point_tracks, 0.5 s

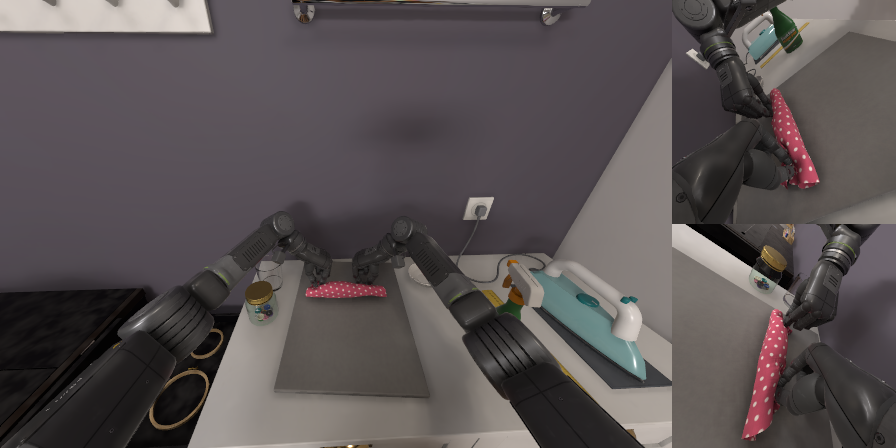R 86 183 688, 1 87 49, -96 -13 25, 0, tips 15 40 123, 17 53 124, 7 45 63, -10 43 56, -22 41 51. L -50 181 681, 1 87 49, -100 3 -3, 0, tips 13 -36 125, 17 -49 125, 6 -45 63, -10 -43 56, -22 -42 51. Base. Camera 745, 0 -87 -49
0: (365.1, 250.8, 0.629)
1: (366.2, 283.1, 0.685)
2: (359.7, 281.8, 0.690)
3: (0.015, 0.040, 0.123)
4: (0.017, 0.053, 0.124)
5: (0.007, 0.045, 0.063)
6: (-0.010, 0.043, 0.056)
7: (-0.022, 0.041, 0.051)
10: (316.8, 250.6, 0.623)
11: (315.4, 282.8, 0.681)
12: (322.0, 282.6, 0.682)
13: (0.013, -0.036, 0.125)
14: (0.017, -0.049, 0.125)
15: (0.006, -0.045, 0.063)
16: (-0.010, -0.043, 0.056)
17: (-0.022, -0.042, 0.051)
base: (0.000, 0.000, 0.000)

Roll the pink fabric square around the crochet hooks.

0: (365.2, 250.8, 0.629)
1: (366.3, 283.1, 0.686)
2: (359.9, 281.8, 0.691)
3: (0.016, 0.051, 0.119)
4: (0.018, 0.045, 0.121)
7: (-0.021, 0.041, 0.052)
10: (317.2, 252.7, 0.624)
11: (315.4, 284.6, 0.682)
12: (322.0, 284.5, 0.683)
13: (0.017, -0.055, 0.119)
14: (0.020, -0.033, 0.118)
15: (0.006, -0.044, 0.063)
16: (-0.010, -0.043, 0.055)
17: (-0.021, -0.042, 0.051)
